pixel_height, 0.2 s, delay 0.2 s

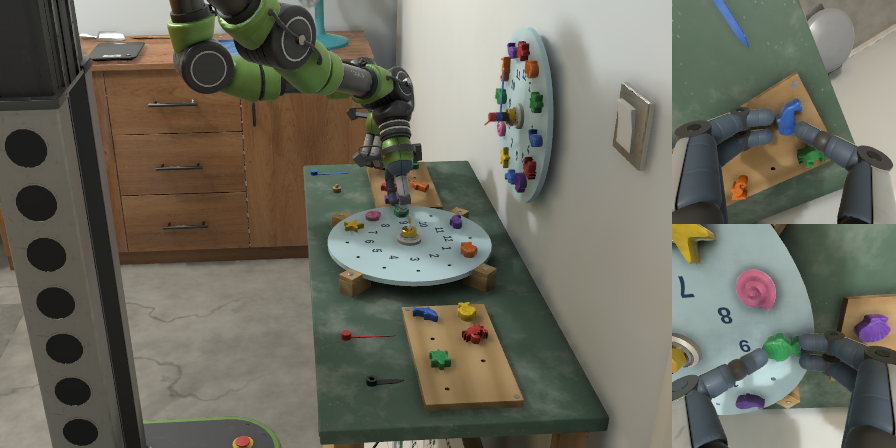R 121 685 1443, 8 100 0, -9 1 100, 29, tips 0 -24 125, 12 22 129, -12 22 129. L 101 704 1728, 4 100 6, 54 -7 84, 19, tips 0 19 130, 12 -18 131, -12 -18 131. Base. Camera 728, 0 44 90, 100 1 0

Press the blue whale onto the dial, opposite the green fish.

R400208046501499501485t500509500i500494499m500494499 L383164022500500500499t500500500i500500500m500500500 B500500500
